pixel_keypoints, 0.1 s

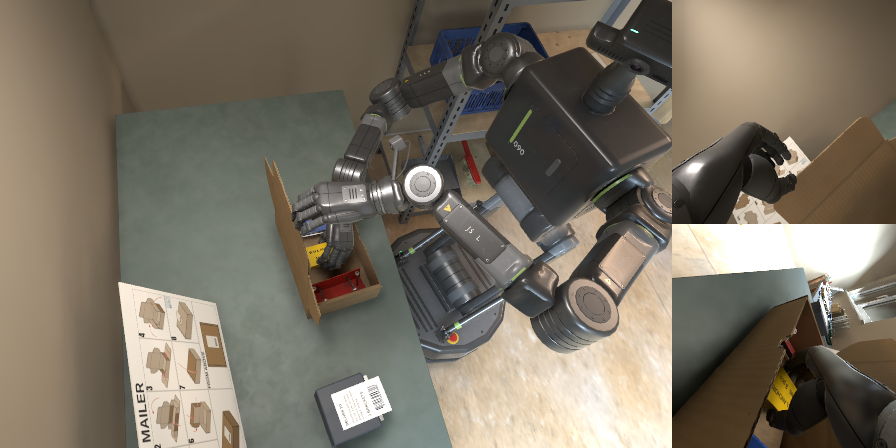R -25 74 1230, -53 53 66, 34 85 -41, 50, tips 16 14 124, 21 80 126, 4 79 126, -13 74 121, -28 76 109. L -50 -15 882, -57 41 71, 82 20 54, 20, tips 15 -29 124, 21 -64 125, 4 -64 126, -12 -64 122, -27 -67 109. Base. Camera 1960, 9 -46 -88

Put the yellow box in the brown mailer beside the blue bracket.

R514508509485530506492558511t499511499i500498500m501491498r500500500l500500500 L509441501479490499464484503t500500500l500500500 B500500500
